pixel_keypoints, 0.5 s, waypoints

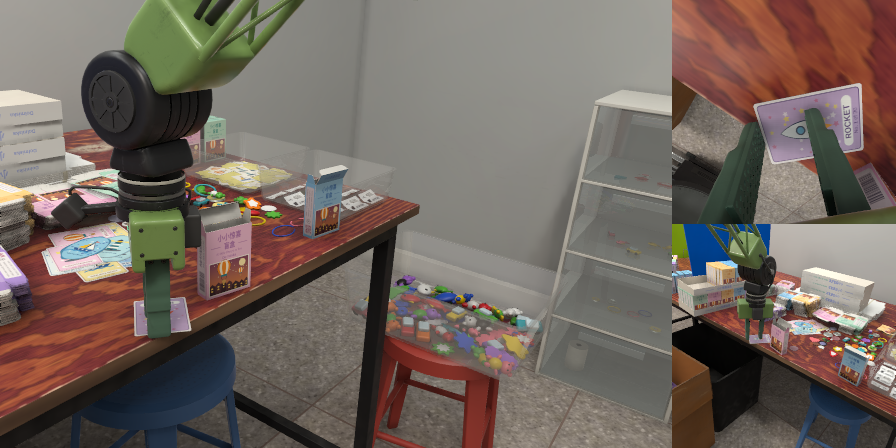R -191 108 639, -7 94 34, -35 -34 87, 34. Camera 340, 7 -93 -35

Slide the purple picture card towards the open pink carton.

R324502496330679494325642495
